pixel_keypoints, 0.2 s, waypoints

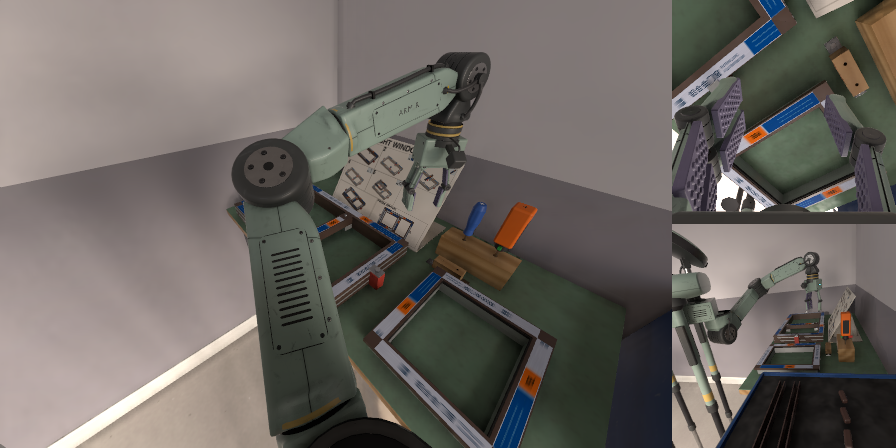R 208 -58 533, -1 80 60, 100 -4 7, 62. Base. Camera 507, 0 -79 -61

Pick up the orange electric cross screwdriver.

R629376464595457460626452479
